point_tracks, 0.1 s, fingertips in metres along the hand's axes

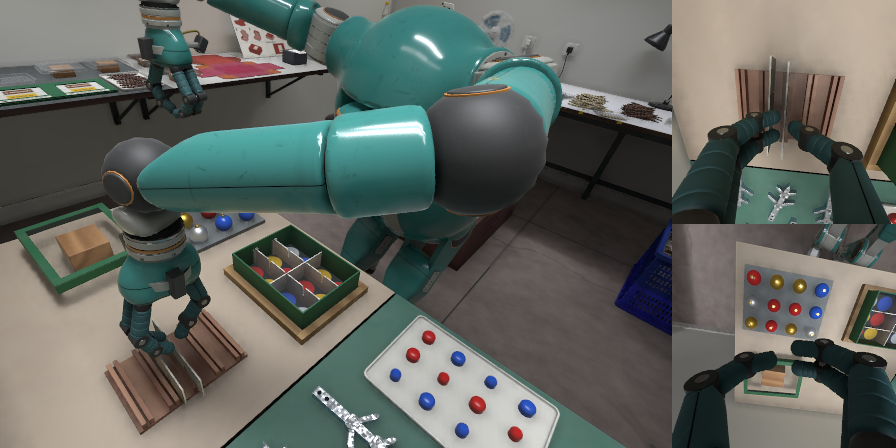R -300 -208 657, -10 81 58, 86 36 -36, 13, tips 0 -15 130, 12 15 130, -12 15 130. L -219 148 462, -15 83 53, 65 -32 68, 7, tips 0 13 145, 12 -12 146, -12 -12 146. Base. Camera 478, 10 -81 -58
0: (165.0, 43.6, 0.587)
1: (170.8, 111.6, 0.662)
2: (183.0, 115.9, 0.651)
3 thumb: (0.000, -0.015, 0.130)
4 index: (0.012, 0.015, 0.130)
5 middle: (-0.012, 0.015, 0.130)
10: (159.8, 264.4, 0.398)
11: (180.8, 328.0, 0.471)
12: (160.7, 339.1, 0.453)
13 thumb: (0.000, 0.013, 0.145)
14 index: (0.012, -0.012, 0.146)
15 middle: (-0.012, -0.012, 0.146)
base: (0.000, 0.000, 0.000)

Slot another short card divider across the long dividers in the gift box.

0: (165.0, 43.5, 0.587)
1: (170.8, 111.5, 0.662)
2: (182.9, 115.8, 0.651)
10: (163.1, 273.3, 0.407)
11: (183.1, 334.5, 0.480)
12: (163.6, 345.4, 0.461)
13 thumb: (0.000, 0.012, 0.145)
14 index: (0.012, -0.011, 0.147)
